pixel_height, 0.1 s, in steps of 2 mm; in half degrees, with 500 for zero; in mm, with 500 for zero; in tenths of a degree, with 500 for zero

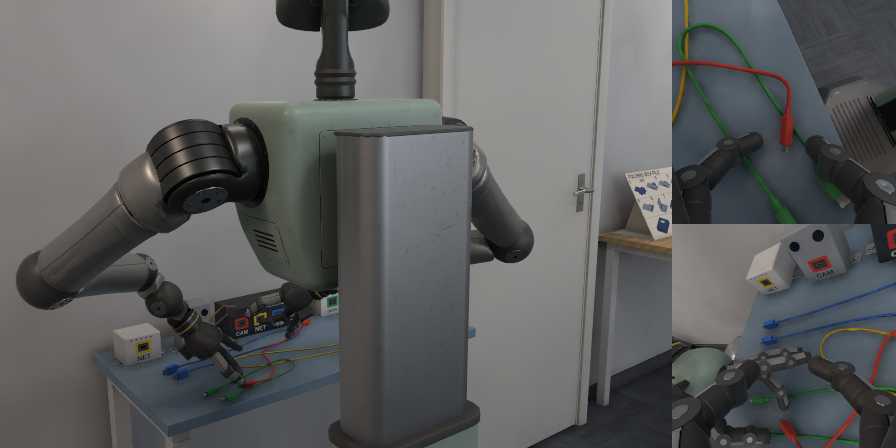R -182 510 1478, -85 50 18, 47 53 71, 39, tips 0 -29 145, 23 102 129, 0 27 147, -23 102 129. L -220 609 1387, 60 78 15, 23 1 -97, 34, tips 0 26 145, 23 -101 131, 0 -25 147, -23 -102 129. Base. Camera 1423, 0 20 98, 100 1 0

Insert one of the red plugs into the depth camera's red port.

R258316457500500500501t500500500i500500500m500500500r500500500 L237374407500500500495t500496500i500497498m500504500r500500500 B500500500
